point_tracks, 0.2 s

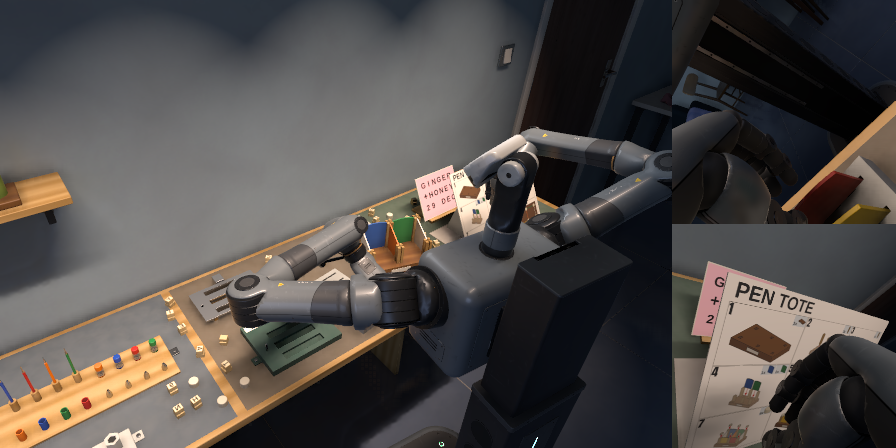R 490 -81 1484, -1 83 56, 11 -56 82, 15, tips 17 31 124, 25 63 125, 6 62 125, -13 41 66. L 108 205 1317, 21 67 71, -66 -44 61, 22, tips 17 -27 124, 25 -66 125, 6 -66 125, -13 -40 67. Base. Camera 1012, 2 -82 -57
0: (499.0, 163.1, 1.416)
1: (491.9, 200.2, 1.469)
2: (490.1, 194.5, 1.498)
3: (0.017, 0.031, 0.124)
4: (0.025, 0.063, 0.125)
5: (0.006, 0.062, 0.125)
6: (-0.013, 0.041, 0.066)
10: (366.4, 270.9, 1.232)
11: (368.2, 292.5, 1.330)
12: (379.0, 300.6, 1.304)
13: (0.017, -0.027, 0.124)
14: (0.025, -0.066, 0.125)
15: (0.006, -0.066, 0.125)
16: (-0.013, -0.040, 0.067)
base: (0.000, 0.000, 0.000)

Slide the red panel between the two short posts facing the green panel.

0: (499.0, 163.0, 1.416)
1: (491.9, 200.2, 1.469)
2: (490.1, 194.4, 1.498)
5: (0.006, 0.063, 0.125)
10: (366.0, 275.0, 1.240)
11: (369.2, 297.1, 1.336)
12: (377.3, 303.4, 1.316)
13: (0.017, -0.032, 0.124)
14: (0.024, -0.059, 0.125)
15: (0.006, -0.061, 0.125)
16: (-0.013, -0.040, 0.066)
